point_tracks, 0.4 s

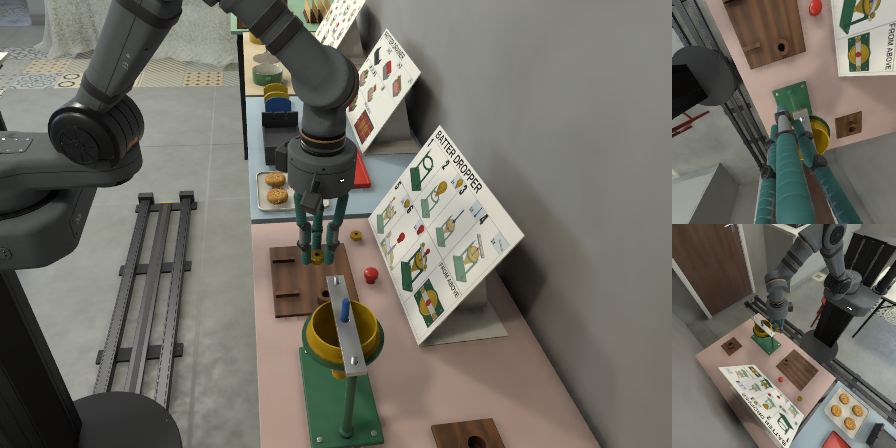R -31 46 853, -6 80 60, 82 -30 48, 27. Base. Camera 1541, 5 -80 -60
0: (319.5, 190.7, 0.780)
1: (304.3, 255.6, 0.841)
2: (328.1, 246.3, 0.864)
base: (0.000, 0.000, 0.000)

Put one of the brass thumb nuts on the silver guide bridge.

0: (340.5, 194.2, 0.754)
1: (331.0, 258.4, 0.821)
2: (340.2, 253.5, 0.832)
